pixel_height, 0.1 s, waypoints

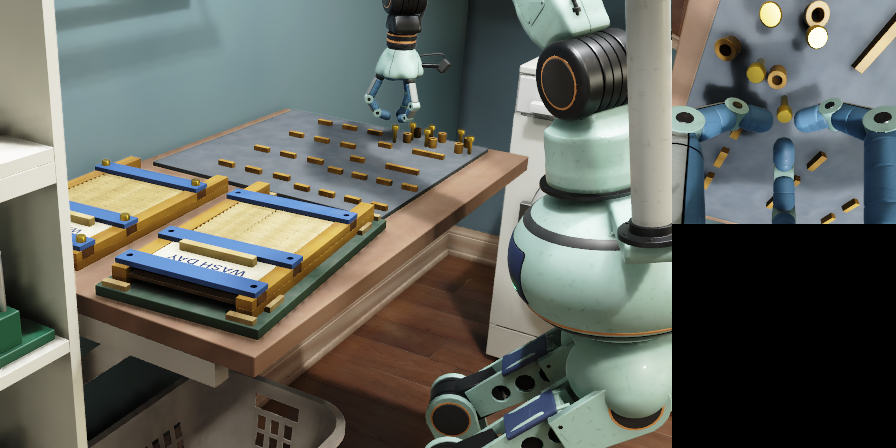R 144 492 1789, 0 100 0, -48 0 -88, 21, tips 0 -18 132, 16 9 133, -16 9 132. Base. Camera 550, 2 38 93, 100 -4 0

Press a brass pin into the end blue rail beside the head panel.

R395120055500500500499t500501501i501500500m500500500 B500500500
